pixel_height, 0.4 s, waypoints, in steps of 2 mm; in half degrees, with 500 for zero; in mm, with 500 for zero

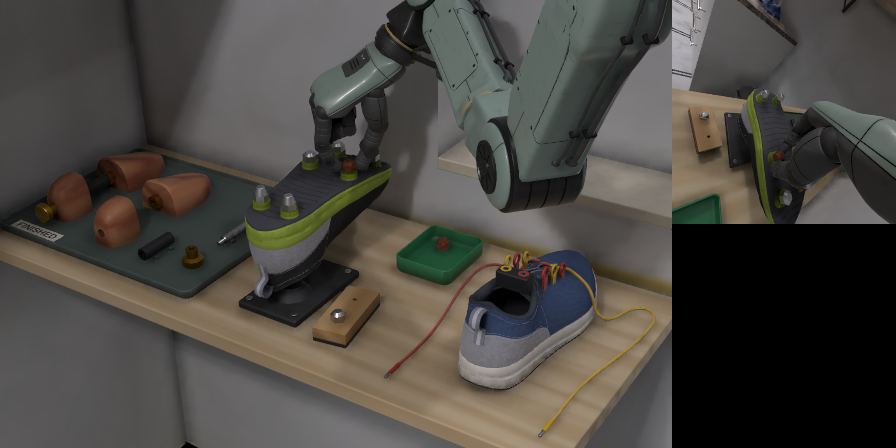R -10 672 1388, -3 99 16, -99 0 -17, 7, tips 21 38 149, 21 74 150, 8 54 76, -14 51 67. Camera 1647, -2 49 87, 100 4 0

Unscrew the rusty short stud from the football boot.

R347158488493571500506t500495499i499503499m500499501r500500500
